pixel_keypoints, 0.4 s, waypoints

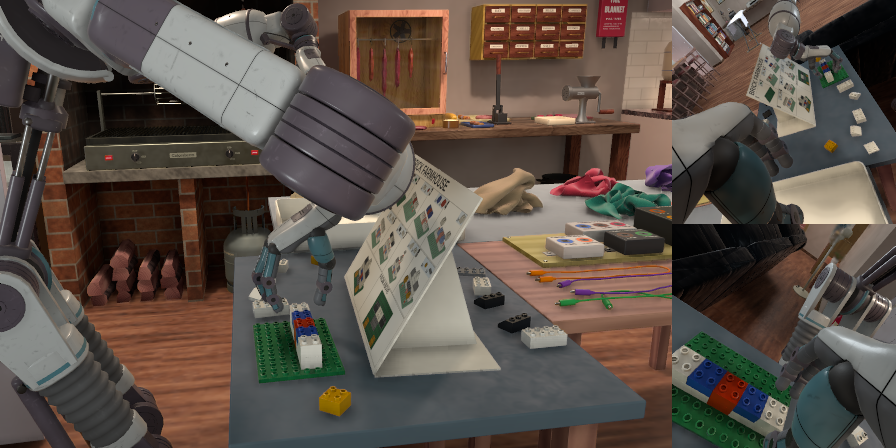R -65 125 1015, 2 97 24, -98 6 -17, 52, tips 21 21 153, 34 94 155, 9 93 154. L -63 -284 1519, 2 96 26, -43 -23 87, 46, tips 21 -25 153, 33 -91 155, 9 -91 154. Base. Camera 1224, -2 -97 -26

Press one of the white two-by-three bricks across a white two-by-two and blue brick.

R440472623462561620422565621t500499500i500502500m500502500 L473261500471333498479335503t500500500m500500500
